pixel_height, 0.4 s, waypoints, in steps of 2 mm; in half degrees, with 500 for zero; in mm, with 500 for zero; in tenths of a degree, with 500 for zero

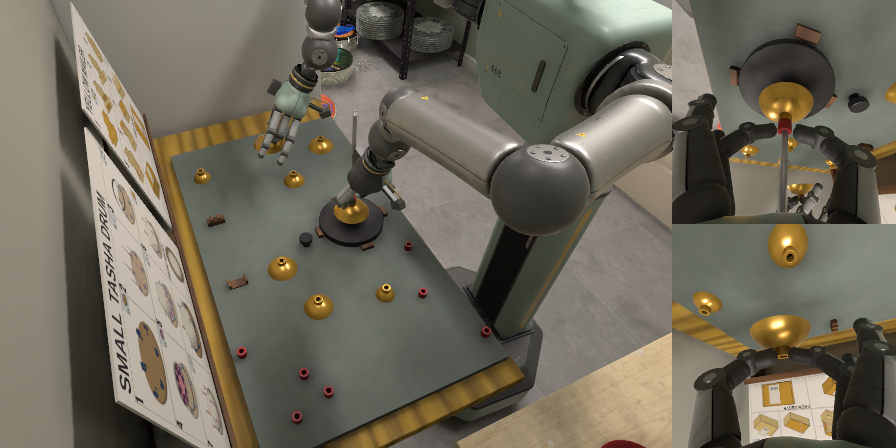R -155 653 878, -52 85 -11, 14 -4 -99, 10, tips 0 -16 129, 23 82 143, 0 12 131, -23 79 145. L 45 698 710, -21 93 30, -81 1 -59, 16, tips 0 19 129, 23 -81 144, 0 -15 131, -23 -80 144. Base. Camera 1680, 0 74 67, 100 0 0

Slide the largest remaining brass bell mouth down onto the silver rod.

R285117543501464500490t500510495i500496502m500486492r500499500 L384217492506512500509t500503500i500482488m500495500r500480487 B500500500
